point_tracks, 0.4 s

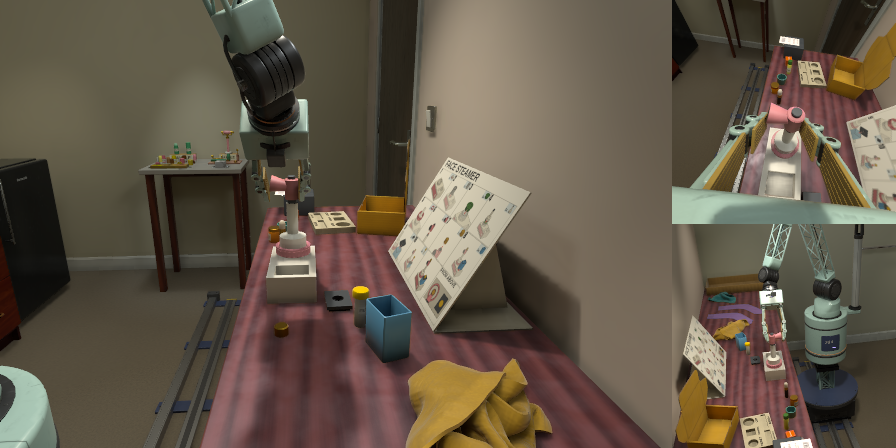R -117 -76 952, -4 47 88, 100 -2 6, 64. Base. Camera 423, 0 -96 -29
0: (278.6, 156.5, 0.846)
1: (263.9, 189.6, 0.949)
2: (301.6, 188.8, 0.954)
base: (0.000, 0.000, 0.000)

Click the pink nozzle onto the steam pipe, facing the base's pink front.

0: (278.8, 161.7, 0.849)
1: (266.2, 194.2, 0.953)
2: (299.6, 193.6, 0.957)
